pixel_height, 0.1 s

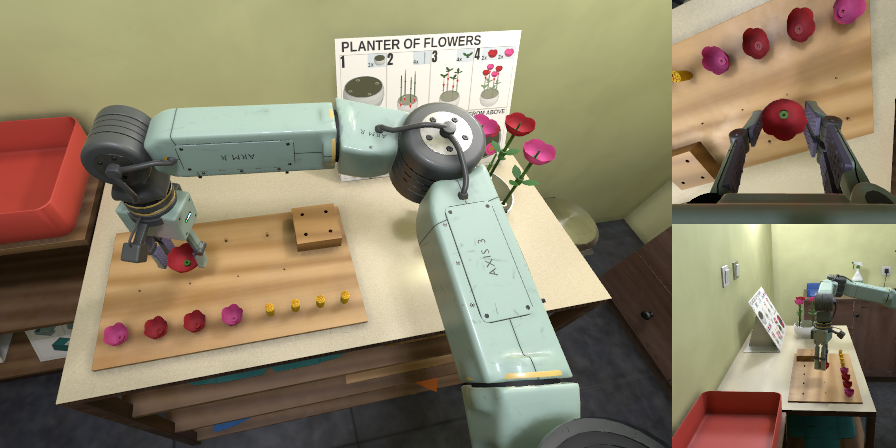R -231 538 313, -1 100 0, -99 -1 14, 51. Base. Camera 629, 5 81 59, 100 -6 0

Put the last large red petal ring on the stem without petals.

R213241110499500499494 B500500500
